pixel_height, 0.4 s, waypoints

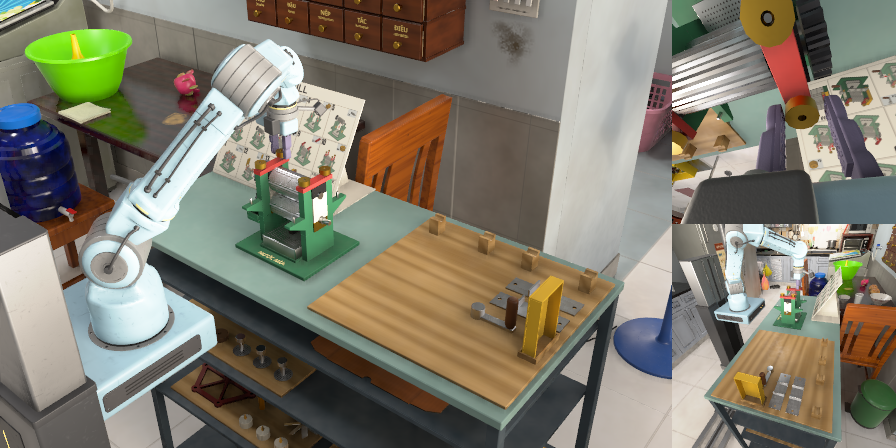R -134 739 1541, 0 100 0, -68 0 73, 32. Base. Camera 955, -1 52 86, 100 3 0

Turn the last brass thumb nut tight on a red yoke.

R284151215500500500500 B500499500
